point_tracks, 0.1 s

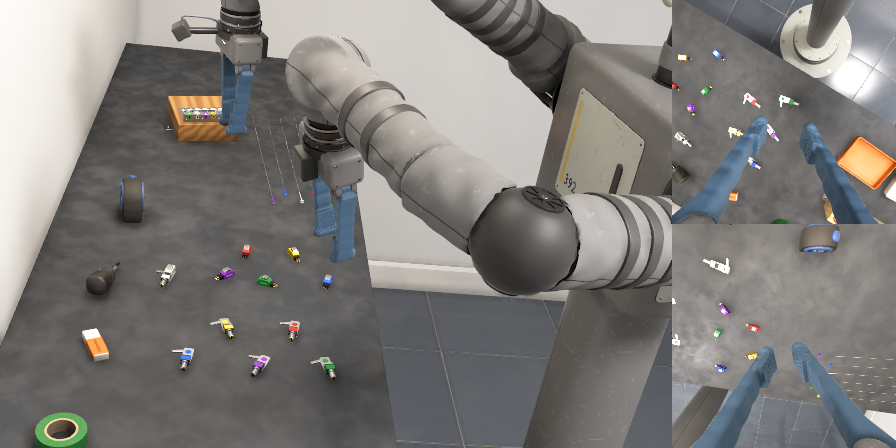R -171 -170 1557, -12 86 50, -40 -50 77, 20. L -3 18 1231, 2 76 65, 39 59 -71, 40. Camera 853, 12 -86 -49
0: (236.8, 52.2, 1.497)
1: (235.9, 125.9, 1.541)
2: (228.3, 115.8, 1.572)
10: (330.5, 162.9, 1.154)
11: (341.9, 250.4, 1.210)
12: (323.9, 222.8, 1.253)

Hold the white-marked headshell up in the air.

0: (220.7, 76.8, 1.467)
1: (222.3, 151.2, 1.512)
2: (210.0, 141.2, 1.539)
10: (312.9, 170.3, 1.152)
11: (326.5, 246.9, 1.225)
12: (309.4, 229.7, 1.248)
